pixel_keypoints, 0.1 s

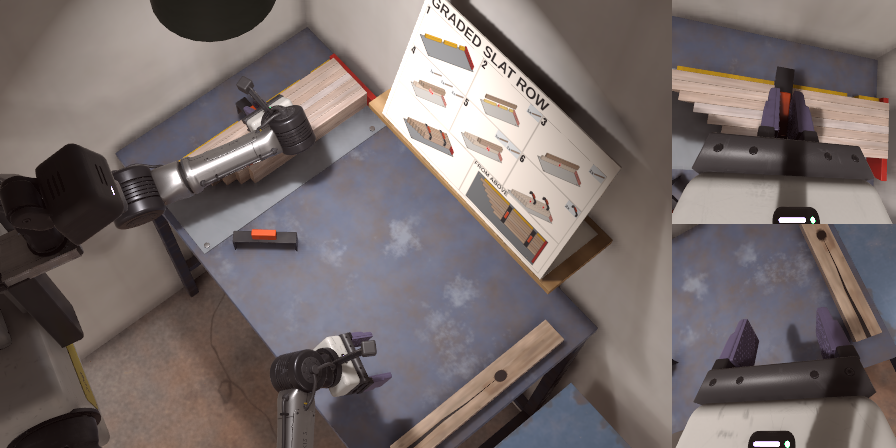R 64 246 1709, 74 -3 67, 40 82 -40, 72. L -165 -230 1941, -47 -29 83, 78 -57 24, 14. Camera 1800, -3 -42 -91

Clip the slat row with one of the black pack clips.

R485714500 L445352502425329502415339503
